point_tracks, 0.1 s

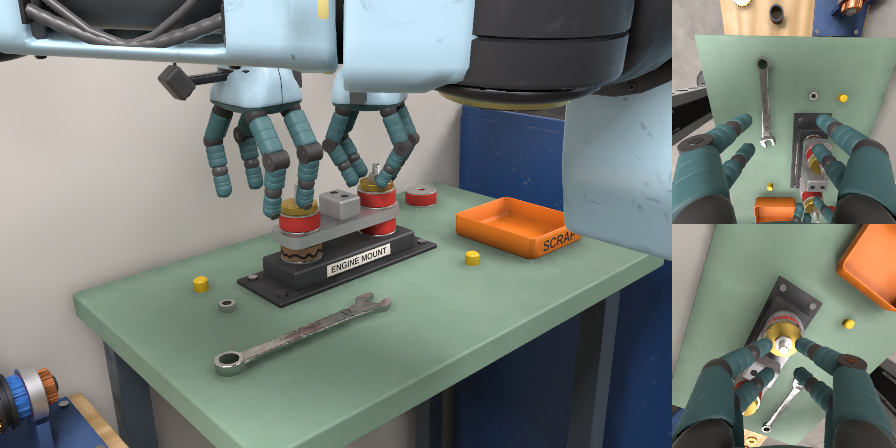R 43 -63 840, 4 94 34, 94 8 -33, 22, tips 19 -19 131, 19 19 131, -19 19 131, -19 -19 131. L -71 -33 668, 3 94 35, -64 -25 73, 66, tips 19 41 131, 19 -41 131, -19 -41 131, -19 41 131. Base. Camera 346, -4 -94 -35
0: (368.4, 70.4, 0.799)
1: (354.3, 169.8, 0.847)
2: (387.7, 171.7, 0.833)
3: (0.019, -0.019, 0.131)
4: (0.019, 0.019, 0.131)
5: (-0.019, 0.019, 0.131)
6: (-0.019, -0.019, 0.131)
10: (252.5, 61.6, 0.626)
11: (237.7, 179.1, 0.699)
12: (288.0, 198.3, 0.637)
13: (0.019, 0.041, 0.131)
14: (0.019, -0.041, 0.131)
15: (-0.019, -0.041, 0.131)
16: (-0.019, 0.041, 0.131)
base: (0.000, 0.000, 0.000)

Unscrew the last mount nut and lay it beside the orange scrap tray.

0: (361.3, 69.6, 0.804)
1: (352.9, 165.7, 0.862)
2: (374.7, 172.7, 0.830)
6: (-0.019, -0.018, 0.131)
10: (252.6, 61.7, 0.626)
11: (237.9, 179.1, 0.699)
12: (288.2, 198.3, 0.637)
16: (-0.019, 0.040, 0.131)
